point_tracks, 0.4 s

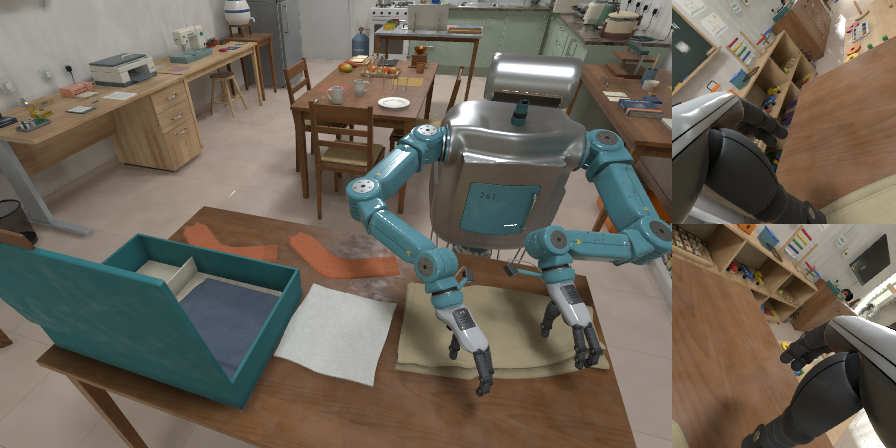R 269 296 745, 7 92 39, 32 35 -88, 82, tips 15 -1 125, 21 96 126, 4 98 126. L 485 261 782, 6 92 39, -24 -37 90, 83, tips 15 1 125, 21 -96 126, 4 -98 125. Base. Camera 1592, -2 -80 -60
0: (471.1, 320.6, 0.698)
1: (451.5, 351.8, 0.790)
2: (483.8, 387.1, 0.700)
3: (0.015, -0.001, 0.125)
4: (0.021, 0.096, 0.126)
5: (0.004, 0.098, 0.126)
10: (572.6, 298.0, 0.735)
11: (543.5, 329.7, 0.829)
12: (581.9, 361.9, 0.736)
13: (0.015, 0.001, 0.125)
14: (0.021, -0.096, 0.126)
15: (0.004, -0.098, 0.125)
base: (0.000, 0.000, 0.000)

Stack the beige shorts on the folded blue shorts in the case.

0: (467.7, 317.0, 0.700)
1: (444.5, 345.7, 0.795)
2: (480.1, 376.5, 0.722)
3: (0.015, 0.006, 0.126)
4: (0.021, 0.090, 0.126)
5: (0.004, 0.094, 0.126)
10: (550.9, 283.5, 0.763)
11: (523.5, 314.2, 0.855)
12: (554.8, 338.5, 0.787)
13: (0.015, -0.009, 0.126)
14: (0.021, -0.089, 0.126)
15: (0.004, -0.091, 0.125)
base: (0.000, 0.000, 0.001)
